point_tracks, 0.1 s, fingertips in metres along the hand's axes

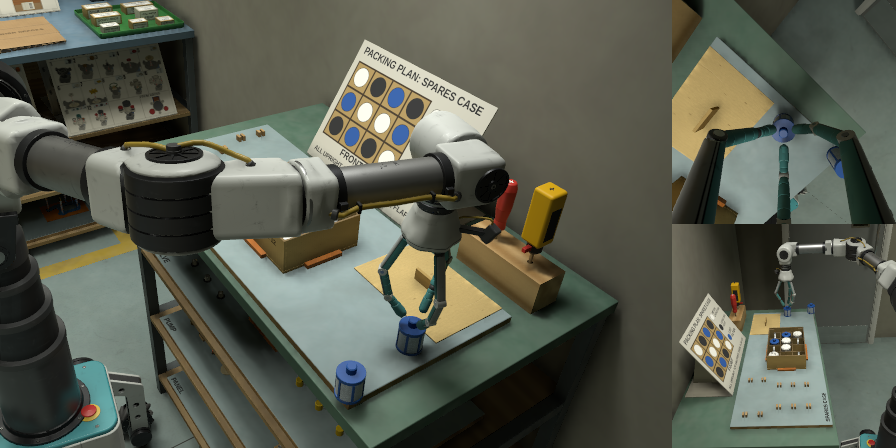R 124 138 990, -7 82 57, -67 39 -63, 28, tips 0 -20 199, 18 10 200, -18 10 199. Base. Camera 764, 7 -82 -57
0: (426.3, 250.7, 0.922)
1: (423.9, 304.8, 1.005)
2: (405.8, 319.5, 0.975)
3 thumb: (0.000, -0.020, 0.199)
4 index: (0.018, 0.010, 0.200)
5 middle: (-0.018, 0.010, 0.199)
base: (0.000, 0.000, 0.000)

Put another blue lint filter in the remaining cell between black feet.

0: (425.2, 257.9, 0.929)
1: (420.8, 312.8, 1.008)
2: (407.3, 323.8, 0.986)
3 thumb: (0.000, -0.012, 0.199)
4 index: (0.010, 0.005, 0.200)
5 middle: (-0.011, 0.006, 0.199)
